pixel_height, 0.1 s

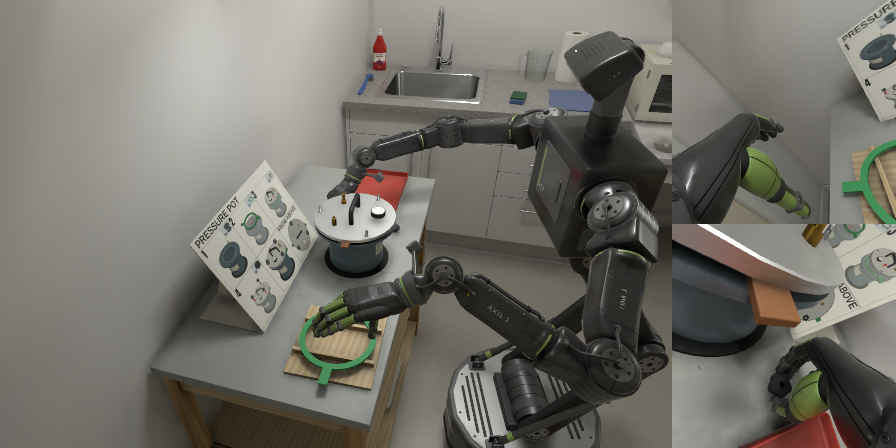R -20 890 1248, 1 100 0, -81 0 -58, 29, tips 15 24 124, 24 69 125, 6 68 125, -10 43 56, -22 42 51. L -16 688 602, -44 90 -5, 89 44 10, 96, tips 15 12 123, 21 -106 124, 4 -106 125, -13 -107 122, -28 -104 102. Base. Camera 910, -3 59 81, 100 5 0

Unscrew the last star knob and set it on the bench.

R343219019500500499504t500497500i500503500m500503500r500500500l501499501 L344327222m500500500 B500500500
